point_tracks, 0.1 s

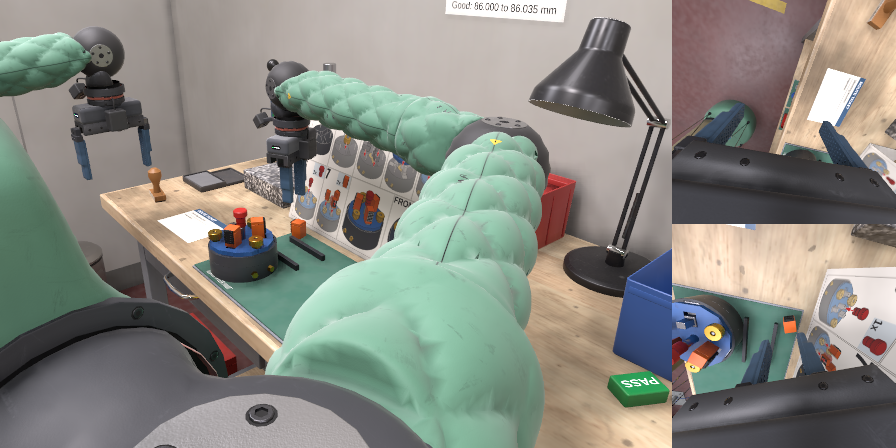R -83 -62 1103, 0 91 41, 45 -36 81, 36. L -417 -111 1065, 1 91 42, 74 -28 61, 105. Camera 508, 0 -91 -41
0: (290.9, 132.2, 1.054)
1: (285.6, 196.3, 1.080)
2: (300.3, 187.2, 1.126)
10: (105.7, 102.0, 1.015)
11: (147.8, 157.7, 1.103)
12: (83.6, 172.2, 1.027)

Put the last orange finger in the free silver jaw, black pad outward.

0: (294.3, 145.5, 1.073)
1: (288.5, 207.9, 1.100)
2: (304.3, 198.7, 1.144)
10: (105.4, 101.8, 1.014)
11: (147.6, 157.6, 1.102)
12: (83.3, 172.1, 1.026)
